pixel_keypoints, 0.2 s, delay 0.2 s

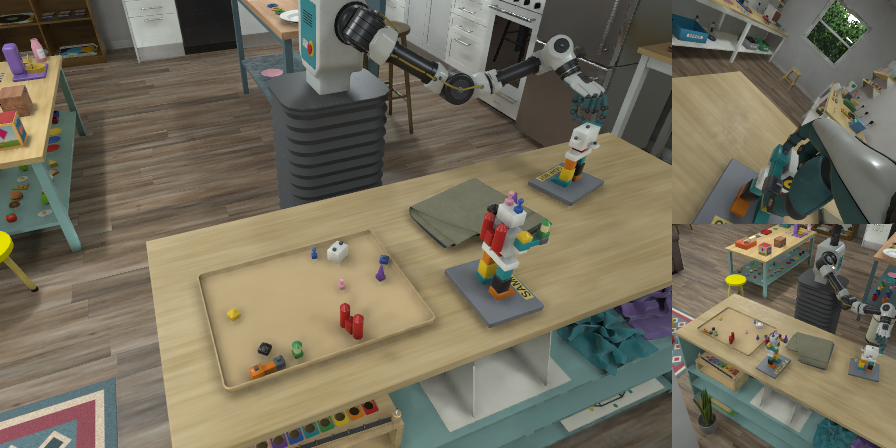R 758 -320 1407, 14 87 47, 58 31 -75, 40, tips 15 11 124, 16 87 125, 6 45 62, -10 43 56, -22 42 51. Base. Camera 833, -1 -79 -62

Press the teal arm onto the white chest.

R753279500737338502759343497t500497500i500503500m500500500r500499500l500500500 B500500500
